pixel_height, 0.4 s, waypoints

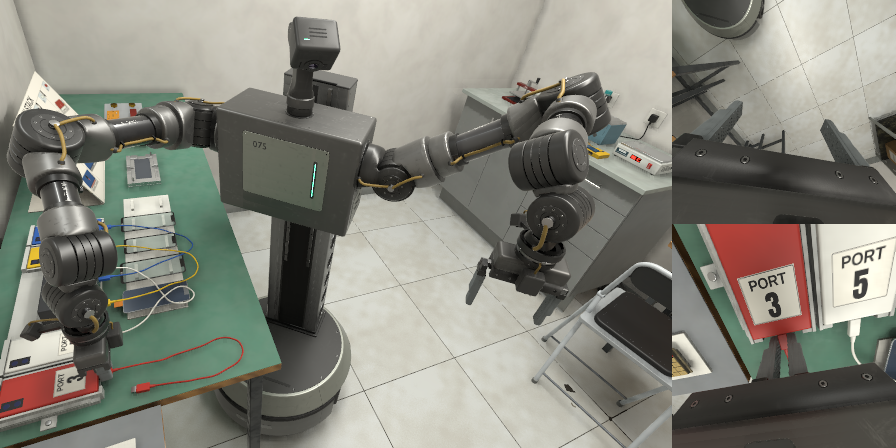R -349 737 432, 1 100 1, -41 0 91, 11. L 371 492 466, 0 100 0, 96 0 -27, 110. Base. Camera 765, 8 60 80, 99 -14 0

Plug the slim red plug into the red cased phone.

R105369029500500500515 L503306273
